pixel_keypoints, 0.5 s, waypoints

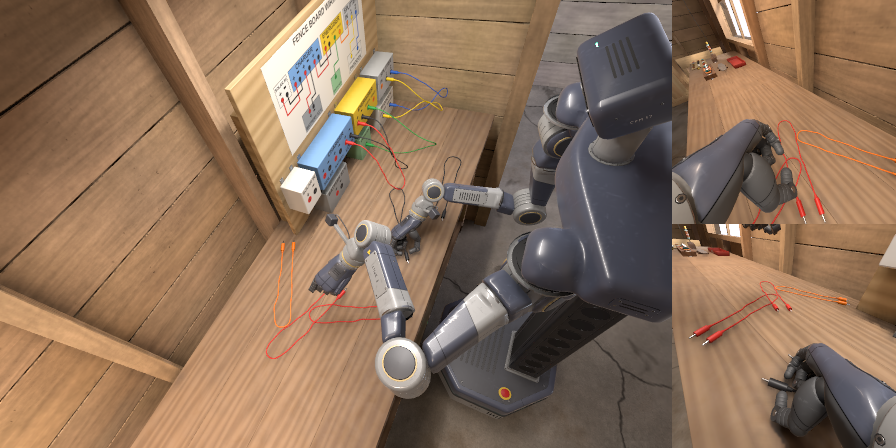R 238 106 1173, 20 90 39, -98 19 5, 10, tips 17 29 106, 17 65 108, 6 43 74, -10 40 66, -21 39 60. L -36 155 974, -17 30 94, 67 -66 33, 11, tips 17 -29 107, 17 -65 108, 6 -43 74, -10 -41 66, -22 -39 59. Base. Camera 1047, -16 -57 -81

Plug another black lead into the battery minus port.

R564499505574545505562548505t500500500i500501500m501500500r500501499l501500500 L493570500489575498484584501t500501501i500499500m500500499r500500500l500500499 B500500500
